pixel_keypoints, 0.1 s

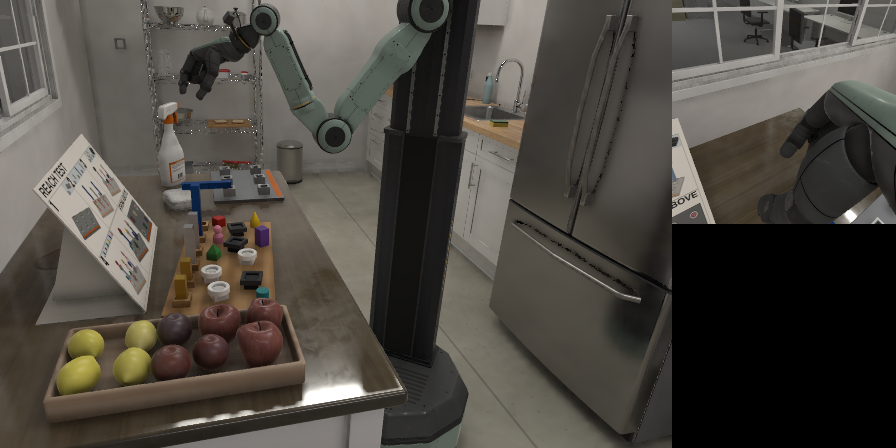R -374 -349 1274, -39 92 -1, -80 -33 50, 28, tips 20 23 149, 20 90 150, 8 52 90, -13 48 79. Base. Camera 1462, 4 -92 -39

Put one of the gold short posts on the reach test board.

R372250468364319470348313471t500500500i500500500m500501499r500500500
